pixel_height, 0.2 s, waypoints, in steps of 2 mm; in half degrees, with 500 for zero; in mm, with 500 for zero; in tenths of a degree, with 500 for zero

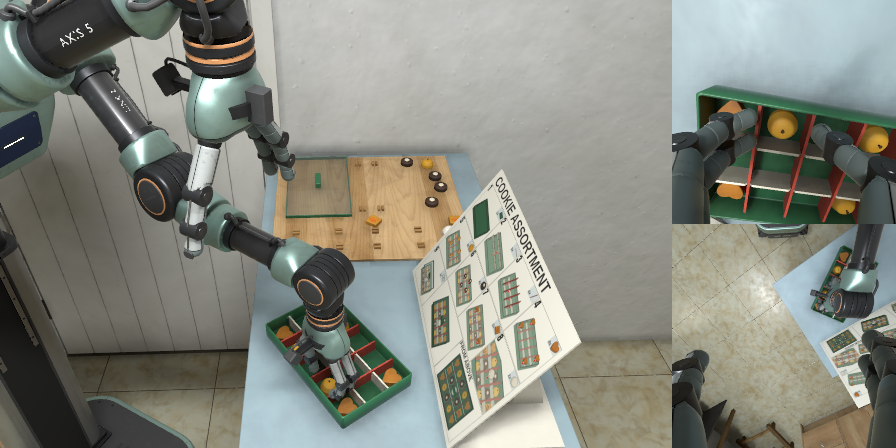R -100 361 487, 0 100 0, 48 0 88, 126, tips 0 -75 146, 12 74 147, -12 74 147. L -21 845 630, 0 100 0, -68 0 73, 46, tips 0 32 145, 12 -30 146, -12 -32 146. Base. Camera 1741, 0 63 78, 100 0 0

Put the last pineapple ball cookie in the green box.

R239200690i500500500m500500500 L325373450500500500501t500500500i500500500m500500500 B500500500
